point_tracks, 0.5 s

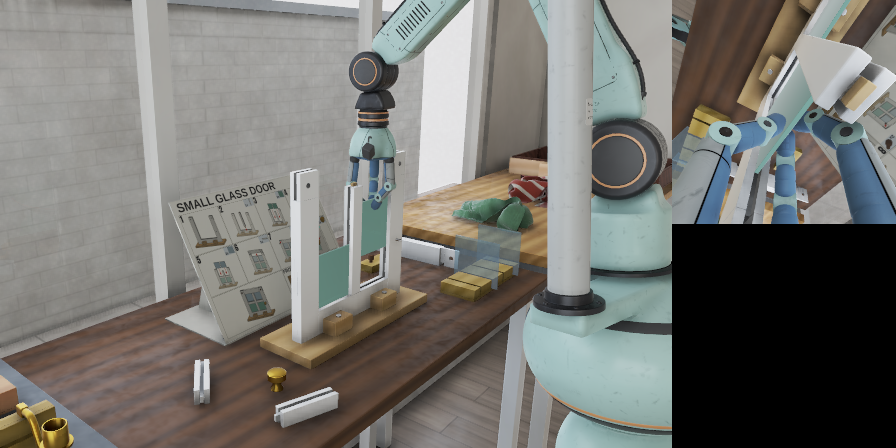R 72 -42 1175, 0 96 26, -78 -16 61, 5, tips 0 -6 145, 10 8 147, -10 8 147. Base. Camera 525, 1 -96 -28
0: (372.1, 140.9, 1.143)
1: (376.5, 202.6, 1.167)
2: (366.1, 200.8, 1.183)
3: (0.000, -0.006, 0.145)
4: (0.010, 0.008, 0.147)
5: (-0.010, 0.008, 0.147)
base: (0.000, 0.000, 0.000)

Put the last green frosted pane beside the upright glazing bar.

0: (371.3, 175.6, 1.162)
1: (375.7, 235.7, 1.186)
2: (365.4, 233.5, 1.201)
3: (0.000, 0.014, 0.131)
4: (-0.001, -0.009, 0.138)
5: (-0.001, -0.009, 0.138)
